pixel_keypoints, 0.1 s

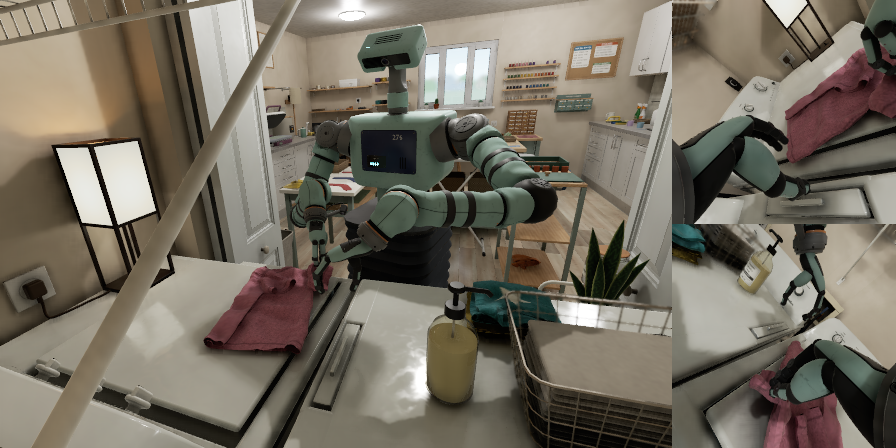R -37 104 852, 8 98 19, -6 20 -98, 0, tips 11 31 105, 18 38 104, 2 40 106. L 3 128 667, -11 94 32, 98 4 20, 53, tips 13 -7 104, 18 -72 105, 4 -72 105. Base. Camera 470, -6 -93 -35

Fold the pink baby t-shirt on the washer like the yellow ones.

R474486499480551498479555498t503515495i499493497m502494497 Lt500500500i500500500m500500500 B500500500
